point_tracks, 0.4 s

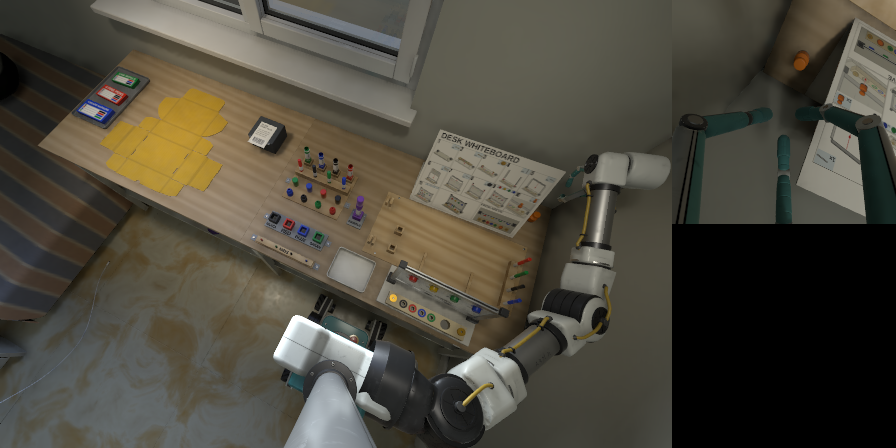R 765 -105 970, 21 6 98, -88 -42 21, 30, tips 0 -22 200, 19 11 200, -19 10 200. Base. Camera 1094, -1 -36 -93
0: (592.2, 183.9, 0.853)
1: (576.9, 193.8, 0.964)
2: (560.8, 187.8, 0.975)
3: (0.000, -0.022, 0.200)
4: (0.019, 0.011, 0.200)
5: (-0.019, 0.010, 0.200)
base: (0.000, 0.000, 0.000)

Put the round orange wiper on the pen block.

0: (574.3, 196.9, 0.923)
1: (562.1, 204.7, 1.035)
2: (547.1, 198.9, 1.046)
5: (-0.019, 0.011, 0.200)
